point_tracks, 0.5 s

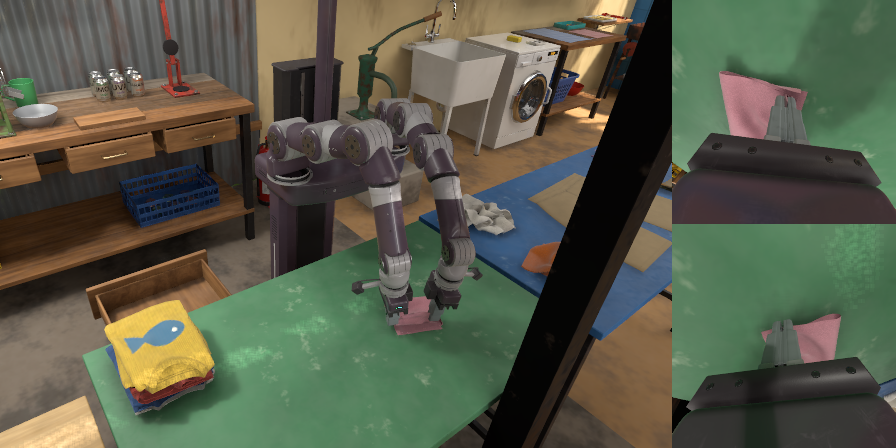R 146 247 1252, 5 74 67, -20 -65 73, 2. L 259 241 1274, -14 78 61, 19 63 -76, 3. Base. Camera 1709, 6 -84 -55
0: (392.5, 288.0, 1.172)
1: (392.4, 321.3, 1.244)
2: (390.0, 314.5, 1.260)
10: (445.3, 282.0, 1.201)
11: (434.3, 317.2, 1.265)
12: (431.4, 310.7, 1.283)
base: (0.000, 0.000, 0.000)

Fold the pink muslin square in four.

0: (392.4, 289.0, 1.173)
1: (393.8, 326.6, 1.235)
2: (388.3, 311.2, 1.272)
10: (444.9, 283.2, 1.202)
11: (435.6, 322.2, 1.256)
12: (429.3, 307.8, 1.294)
